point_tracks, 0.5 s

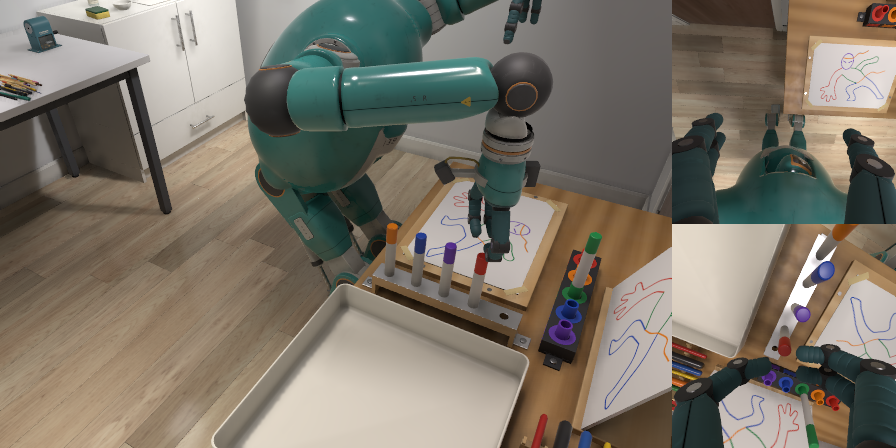R 212 29 725, 2 80 60, 4 -60 80, 23, tips 0 -21 130, 12 20 130, -12 19 131. L 357 -386 997, 1 80 60, -51 52 -68, 126, tips 0 75 145, 12 -74 147, -12 -74 147. Base. Camera 1424, -1 -80 -60
0: (499.8, 170.6, 0.653)
1: (487.8, 253.5, 0.708)
2: (482.0, 234.2, 0.742)
3: (0.000, -0.021, 0.130)
4: (0.012, 0.020, 0.130)
5: (-0.012, 0.019, 0.131)
10: (532.1, -44.4, 0.925)
11: (508.1, 34.5, 0.947)
12: (528.1, 15.0, 1.047)
13: (0.000, 0.075, 0.145)
14: (0.012, -0.074, 0.147)
15: (-0.012, -0.074, 0.147)
base: (0.000, 0.000, 0.000)

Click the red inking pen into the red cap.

0: (494.4, 194.1, 0.675)
1: (483.1, 272.8, 0.730)
2: (477.6, 253.1, 0.764)
10: (532.1, -44.4, 0.925)
11: (508.1, 34.5, 0.947)
12: (528.1, 15.1, 1.047)
